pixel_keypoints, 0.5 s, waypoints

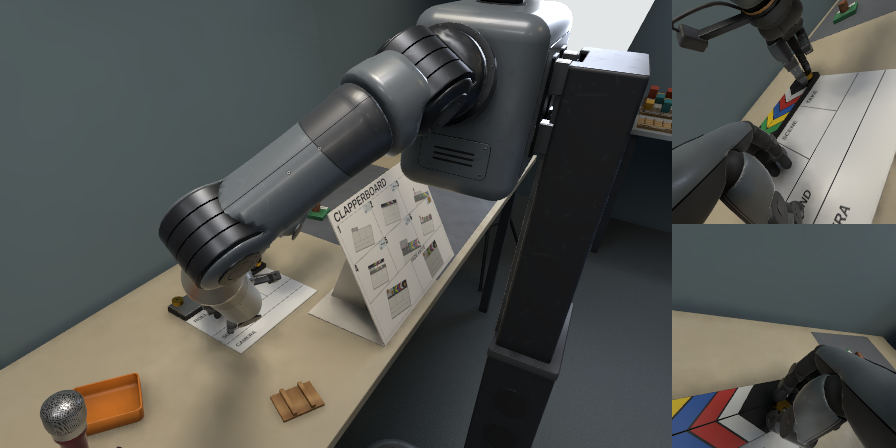R -203 89 1217, -4 88 48, -15 -48 87, 13, tips 21 33 123, 25 60 124, 6 65 124, -14 43 56. L -232 201 1040, -4 87 49, 48 45 -76, 40, tips 17 -19 123, 26 -74 124, 6 -76 124, -13 -40 66. Base. Camera 711, 4 -87 -49

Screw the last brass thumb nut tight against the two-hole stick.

R417489501419561495419545506t499489500i501512500m500511500r500498503 L386576503397664492384629510t500513501i501485501m500490501r500500500 B500500500
